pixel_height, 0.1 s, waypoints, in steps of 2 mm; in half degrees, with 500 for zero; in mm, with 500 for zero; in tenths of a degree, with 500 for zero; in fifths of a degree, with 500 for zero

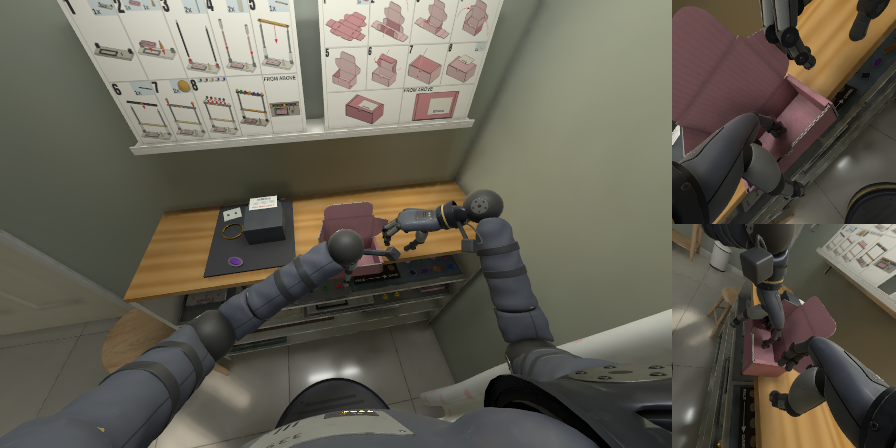R 173 505 369, -19 98 4, -93 -20 30, 39, tips 15 20 124, 23 74 125, 6 74 125, -10 41 62, -22 40 55. L 31 576 329, -6 98 -16, -7 -17 -98, 83, tips 15 2 124, 24 -95 126, 6 -96 125, -10 -40 66, -22 -39 60. Base. Head -9 49. Camera 1422, 0 75 66, 100 0 0

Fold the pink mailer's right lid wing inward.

R407237462500532513502t500500500i500500501m500500500r500500503l501499504 L345271418496500501499t500500500i500502501m501498500r500501499l500500500 B500500500 E501500
